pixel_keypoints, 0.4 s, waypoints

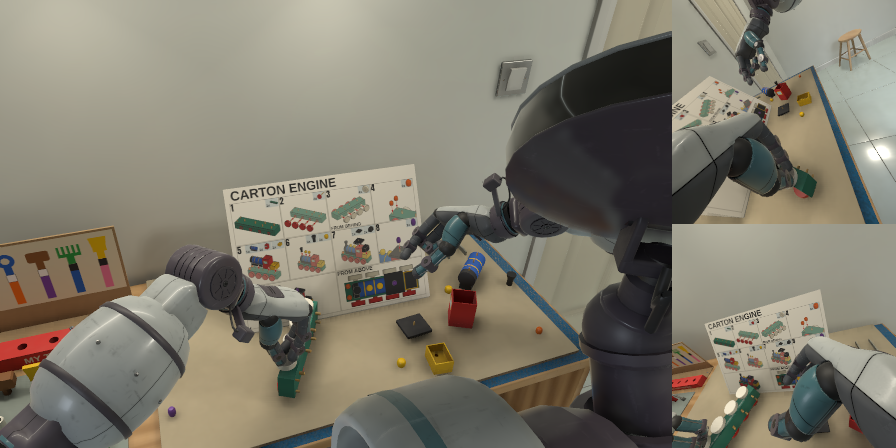R 148 67 999, -71 69 13, -19 -36 91, 34, tips 22 20 154, 21 95 155, 9 55 92. L -89 226 932, -2 82 57, -77 35 -53, 0, tips 22 -48 154, 30 -68 154, 6 -68 154. Base. Camera 822, 2 -83 -56

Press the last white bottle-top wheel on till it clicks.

R624486501581560503573544498t500501500i500500500m500500500 L446624510443704507454693510t498502496i500502501m500497502 B500500500
